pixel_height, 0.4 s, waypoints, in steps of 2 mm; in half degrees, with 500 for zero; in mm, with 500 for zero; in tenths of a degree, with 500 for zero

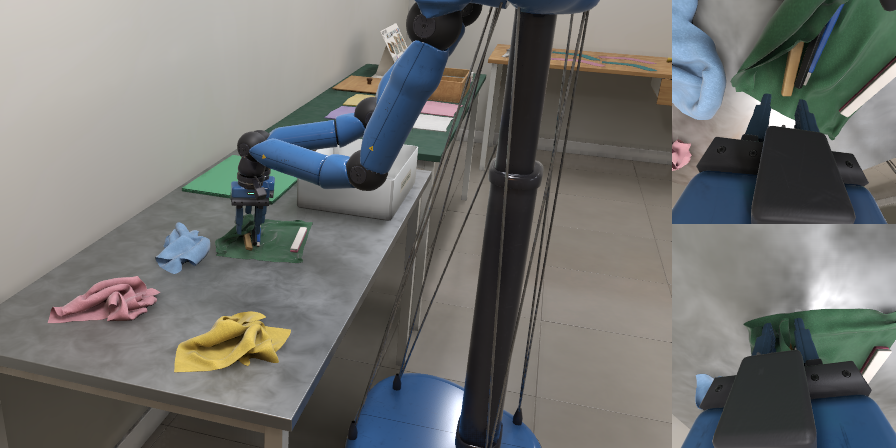R -201 795 1945, -6 100 2, 100 6 3, 30. L -200 745 1745, -5 100 1, 98 5 20, 36. Base. Camera 1612, 2 38 92, 100 -4 0

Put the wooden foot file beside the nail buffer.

R255216409500500500470 L247227433500500500500 B500500500
